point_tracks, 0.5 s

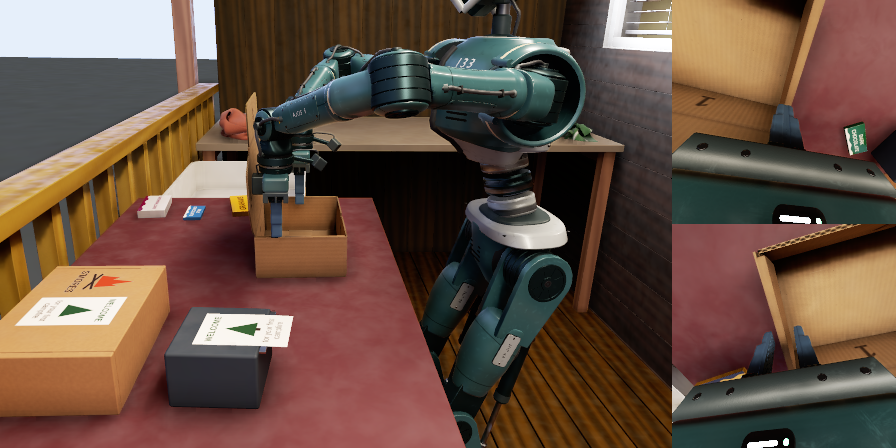R -89 -65 1362, -2 95 32, 7 32 -95, 28. L -117 12 1100, -2 94 34, 9 34 -94, 0. Base. Camera 476, 1 -94 -33
0: (298.5, 147.3, 1.324)
1: (298.5, 193.5, 1.385)
2: (298.6, 198.9, 1.339)
10: (274.8, 170.0, 1.059)
11: (275.6, 231.1, 1.090)
12: (275.7, 227.5, 1.109)
base: (0.000, 0.000, 0.000)

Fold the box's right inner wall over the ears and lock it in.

0: (297.9, 139.9, 1.318)
1: (298.3, 188.0, 1.366)
2: (298.4, 190.2, 1.347)
10: (274.9, 175.3, 1.060)
11: (275.9, 236.3, 1.092)
12: (276.1, 232.6, 1.111)
